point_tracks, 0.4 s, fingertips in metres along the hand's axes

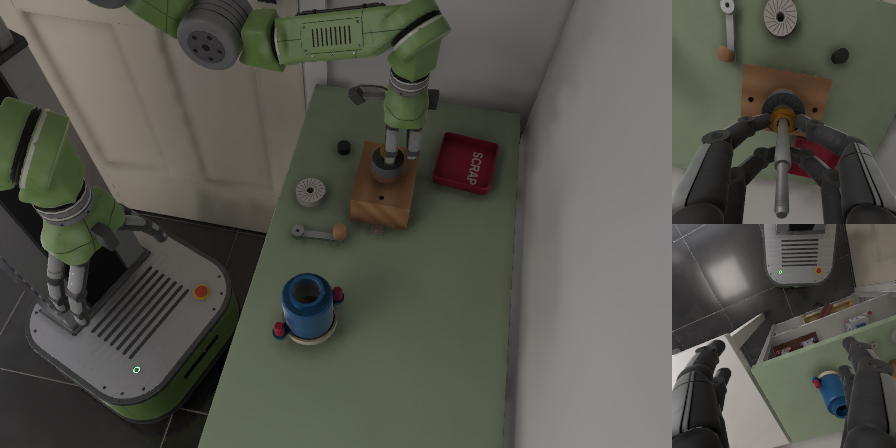R -299 60 772, 1 54 84, 53 -71 45, 126, tips 18 -74 147, 18 74 147, -18 74 147, -18 -74 147. L 111 -133 1004, 1 54 84, 7 -84 54, 23, tips 19 18 146, 18 -21 147, -18 -4 141, -18 5 140. Base. Camera 918, 0 -54 -84
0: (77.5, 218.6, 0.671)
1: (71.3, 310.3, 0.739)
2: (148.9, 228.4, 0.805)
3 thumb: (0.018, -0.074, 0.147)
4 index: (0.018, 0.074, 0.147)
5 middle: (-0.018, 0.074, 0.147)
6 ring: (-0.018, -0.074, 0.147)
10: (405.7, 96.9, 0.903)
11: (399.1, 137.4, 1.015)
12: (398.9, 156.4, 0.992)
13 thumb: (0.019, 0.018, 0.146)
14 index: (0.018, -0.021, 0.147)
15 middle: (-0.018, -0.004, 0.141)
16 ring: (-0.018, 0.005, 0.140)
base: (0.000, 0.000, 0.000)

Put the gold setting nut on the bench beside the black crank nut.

0: (77.1, 219.0, 0.671)
1: (71.1, 310.7, 0.739)
2: (148.6, 228.6, 0.805)
10: (400.2, 90.4, 0.909)
11: (387.6, 136.8, 1.015)
12: (400.7, 144.2, 1.006)
13 thumb: (0.019, -0.022, 0.121)
14 index: (0.018, 0.033, 0.107)
15 middle: (-0.018, 0.030, 0.113)
16 ring: (-0.018, -0.031, 0.113)
